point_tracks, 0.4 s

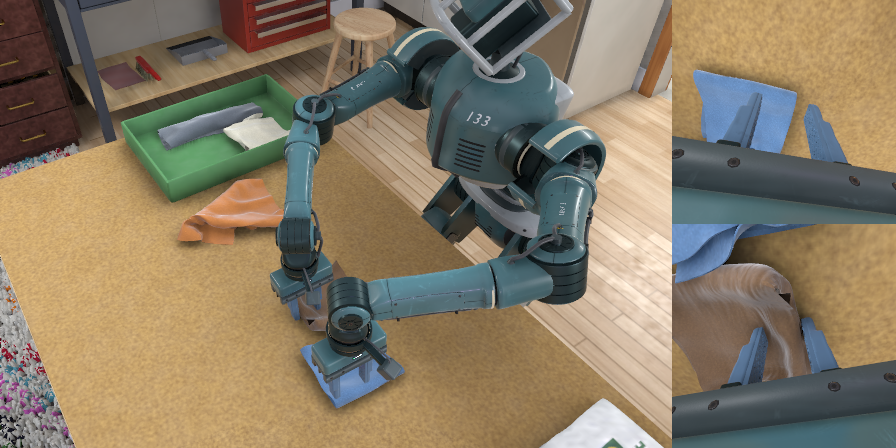R -60 167 1255, 5 70 71, -86 39 -33, 38. L 23 262 1043, 2 71 70, -86 37 -35, 46. Base. Camera 999, 1 -73 -69
0: (299.7, 267.8, 1.169)
1: (317.4, 300.7, 1.264)
2: (292.2, 313.3, 1.245)
10: (348.2, 338.8, 0.959)
11: (331.6, 390.3, 1.032)
12: (365.5, 372.0, 1.055)
base: (0.000, 0.000, 0.000)

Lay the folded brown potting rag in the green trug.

0: (301.5, 267.7, 1.171)
1: (317.3, 301.3, 1.265)
2: (294.6, 312.5, 1.247)
10: (348.0, 338.7, 0.959)
11: (331.5, 390.2, 1.032)
12: (365.4, 372.0, 1.055)
